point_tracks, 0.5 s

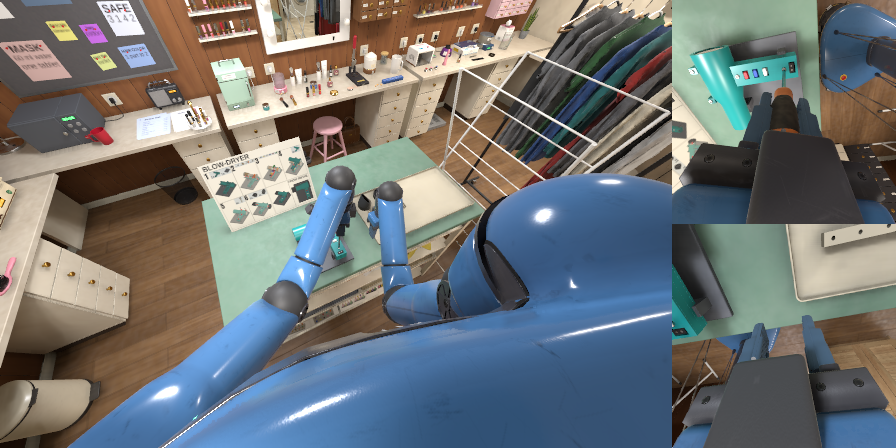R 163 31 868, 0 56 83, 91 -35 23, 42. L 13 14 754, 0 55 83, 7 83 -55, 30. Base. Camera 860, 0 -56 -83
0: (382.5, 212.5, 0.768)
1: (370.0, 233.8, 0.861)
2: (383.9, 228.0, 0.875)
10: (339.4, 205.0, 0.654)
11: (339.5, 233.5, 0.740)
12: (338.3, 221.1, 0.768)
base: (0.000, 0.000, 0.000)

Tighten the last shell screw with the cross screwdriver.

0: (382.5, 212.5, 0.768)
1: (370.0, 233.9, 0.861)
2: (383.9, 228.1, 0.875)
10: (339.0, 204.4, 0.655)
11: (341.4, 227.6, 0.753)
12: (335.8, 225.7, 0.757)
